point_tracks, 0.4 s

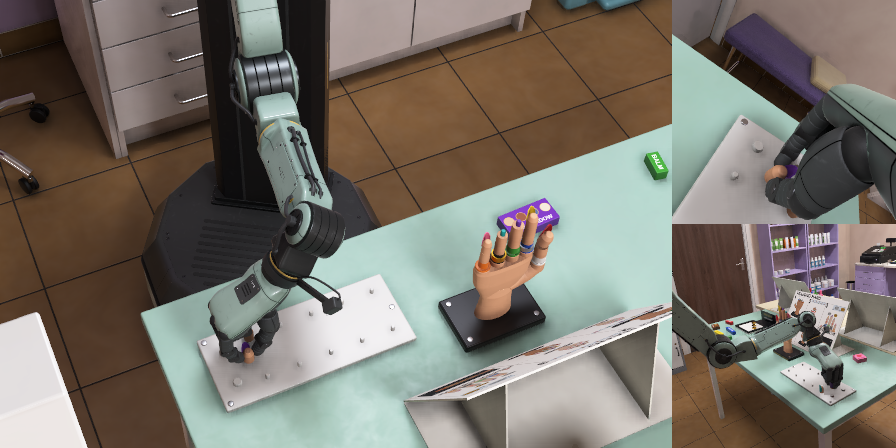R -140 199 1761, -1 61 79, -93 29 -24, 3, tips 19 40 148, 22 71 150, 9 54 76, -13 52 68. Base. Camera 1562, 1 -61 -79
0: (242.2, 307.6, 1.666)
1: (253.2, 347.5, 1.764)
2: (239.1, 352.2, 1.758)
3: (0.019, 0.040, 0.148)
4: (0.022, 0.071, 0.150)
5: (0.009, 0.054, 0.076)
6: (-0.013, 0.052, 0.068)
base: (0.000, 0.000, 0.000)

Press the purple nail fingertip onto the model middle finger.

0: (242.6, 311.1, 1.673)
1: (252.5, 350.5, 1.771)
2: (240.5, 354.5, 1.766)
3: (0.020, 0.052, 0.145)
4: (0.023, 0.059, 0.146)
